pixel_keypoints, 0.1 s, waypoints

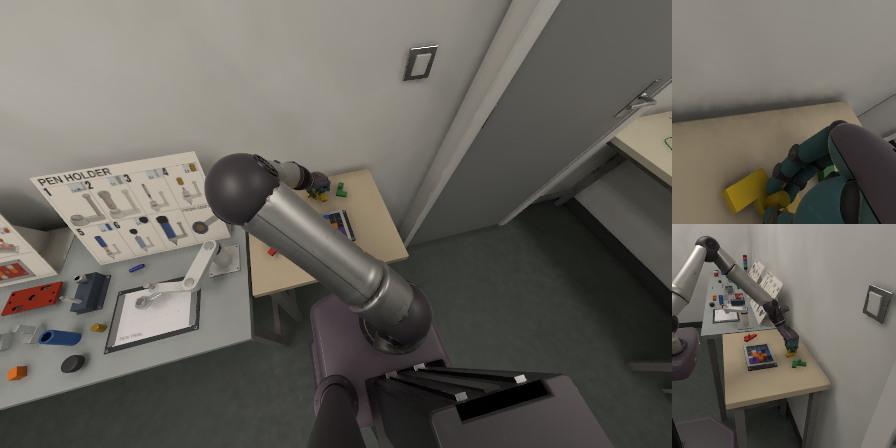R -77 -121 879, 0 52 86, 58 -70 42, 9, tips 15 33 125, 24 57 126, 6 56 126, -10 40 66, -21 39 59. Camera 714, 0 -52 -85

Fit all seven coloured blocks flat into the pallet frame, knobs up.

R477415484478451489481447483t501512497i499494499m500498498r500500498l500500497
